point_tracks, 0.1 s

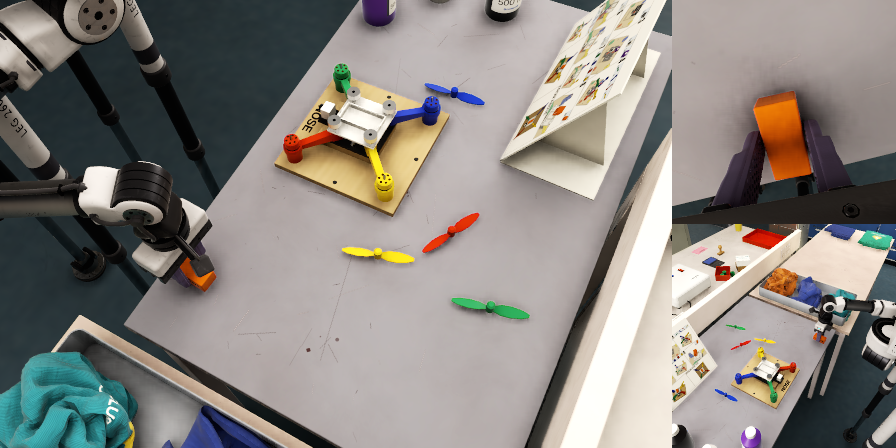R -227 70 979, 7 49 87, -54 76 -38, 35. Base. Camera 896, -7 -49 -87
0: (167.1, 231.4, 0.875)
1: (201.3, 254.2, 0.990)
2: (179.5, 281.4, 0.969)
base: (0.000, 0.000, 0.000)

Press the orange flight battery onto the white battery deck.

0: (167.1, 231.3, 0.875)
1: (194.5, 262.6, 0.983)
2: (186.5, 272.6, 0.976)
